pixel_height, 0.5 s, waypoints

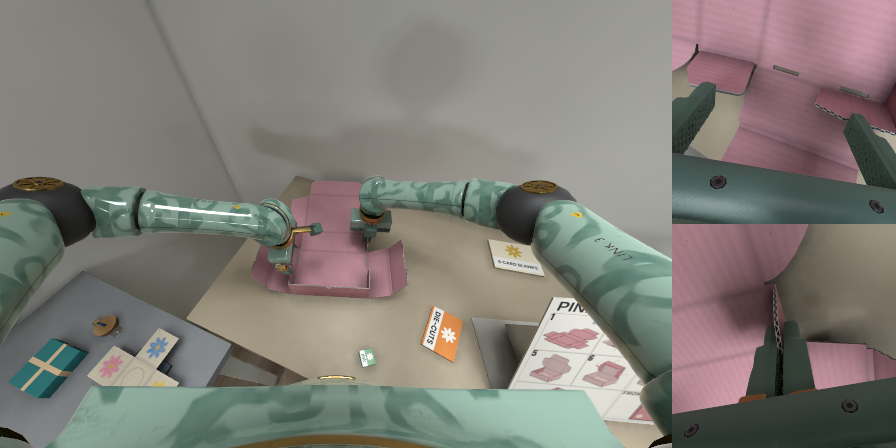R 97 584 405, 1 100 7, 100 0 -7, 2. L -125 542 331, 2 96 27, -6 27 -96, 105. Base. Head 0 52. Camera 634, 0 79 62, 100 0 0

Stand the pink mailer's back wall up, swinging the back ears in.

R366242057550500497498 L290251088501500500501 B500500500
